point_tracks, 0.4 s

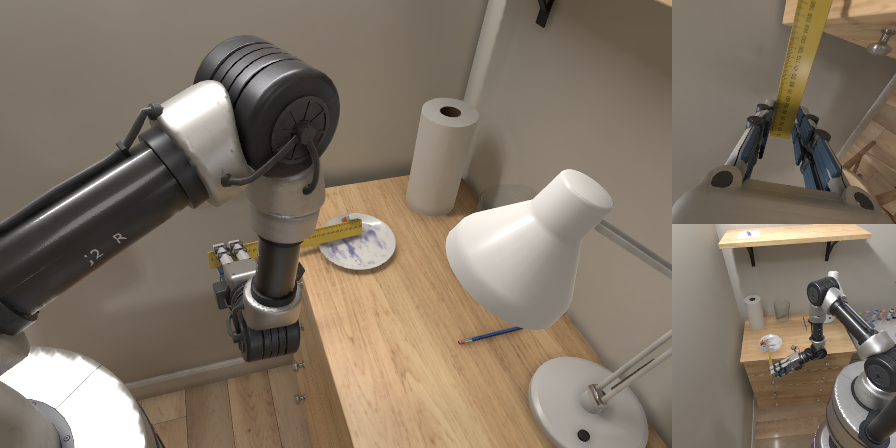R -194 66 840, -40 -30 87, 7 93 36, 33. Camera 690, 4 -72 -70
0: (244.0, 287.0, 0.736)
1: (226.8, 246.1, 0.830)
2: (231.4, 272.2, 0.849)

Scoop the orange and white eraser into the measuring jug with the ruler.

0: (244.9, 279.3, 0.731)
1: (229.8, 253.2, 0.836)
2: (231.6, 263.5, 0.841)
